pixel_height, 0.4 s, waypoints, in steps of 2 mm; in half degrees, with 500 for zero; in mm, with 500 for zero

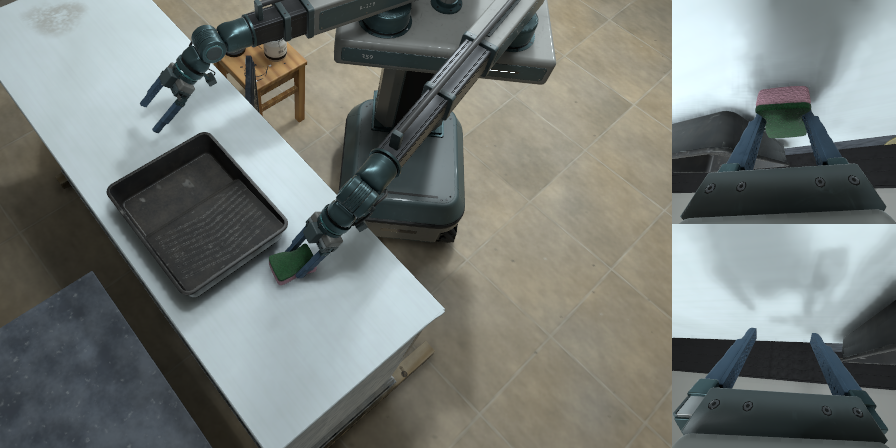R -400 1066 862, -66 67 -36, 48 0 -88, 80. L -28 1103 489, -51 82 -24, 43 0 -90, 51. Camera 1921, 5 88 47, 100 -6 0

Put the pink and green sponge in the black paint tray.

R151114427500500500500 L323248409501500500498
